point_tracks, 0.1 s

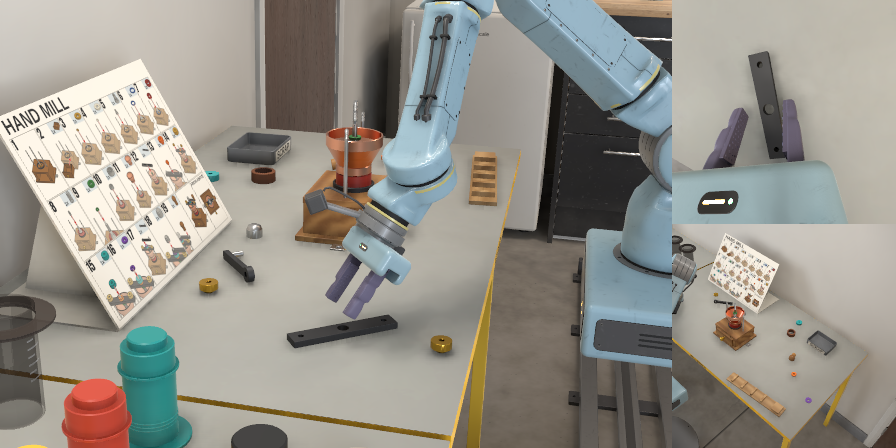R 2 89 1215, -54 84 5, -42 -32 85, 43. Base. Camera 1312, 2 -94 -35
0: (387.7, 213.7, 1.209)
1: (347.0, 301.7, 1.188)
2: (326.4, 282.8, 1.242)
base: (0.000, 0.000, 0.000)

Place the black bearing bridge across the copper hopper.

0: (388.5, 225.5, 1.208)
1: (348.0, 313.9, 1.188)
2: (327.2, 294.4, 1.241)
